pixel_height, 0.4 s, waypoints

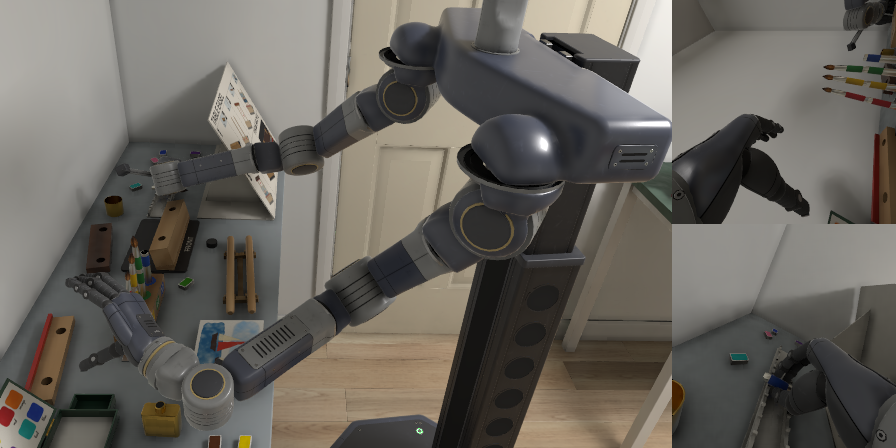R -398 762 1303, -24 88 40, -3 -42 91, 10, tips 15 34 124, 24 60 125, 6 58 125, -10 41 58, -22 40 53. L -329 609 630, -92 35 17, 14 72 -68, 96, tips 15 12 123, 21 -106 124, 4 -106 125, -13 -107 122, -28 -104 102. Base. Camera 788, 4 54 84, 100 -7 0

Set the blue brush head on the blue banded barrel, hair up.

R162183043501498500490t501511497i499496499m500494498r500503497l500501498 Li500500500m500500500 B500500500
